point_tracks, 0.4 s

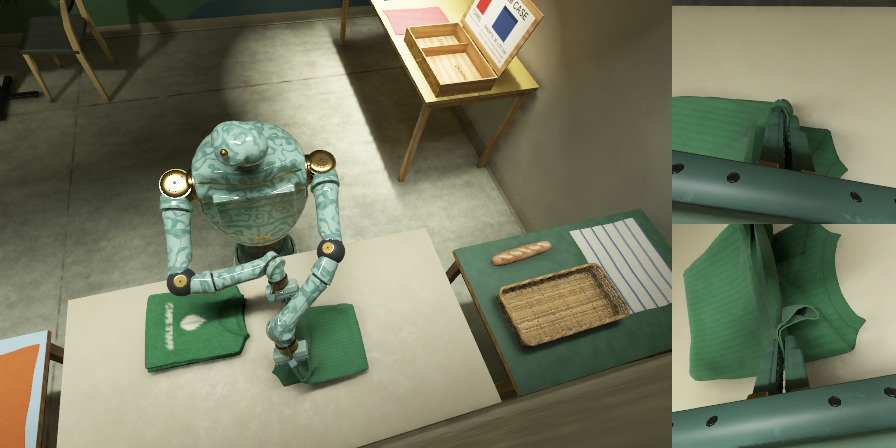R -166 317 1402, 25 86 45, -97 26 4, 5. L -120 505 1297, 26 85 45, -96 26 5, 4. Base. Camera 2293, 8 -51 -86
0: (279.3, 284.1, 1.348)
1: (292.9, 309.0, 1.402)
2: (286.4, 310.7, 1.403)
10: (288.3, 347.4, 1.243)
11: (296.0, 373.4, 1.298)
12: (302.9, 371.6, 1.296)
base: (0.000, 0.000, 0.000)

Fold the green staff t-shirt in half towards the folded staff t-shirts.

0: (271.6, 289.0, 1.379)
1: (284.7, 313.7, 1.431)
2: (279.6, 315.1, 1.431)
10: (280.1, 351.2, 1.273)
11: (288.0, 376.7, 1.327)
12: (294.4, 375.2, 1.326)
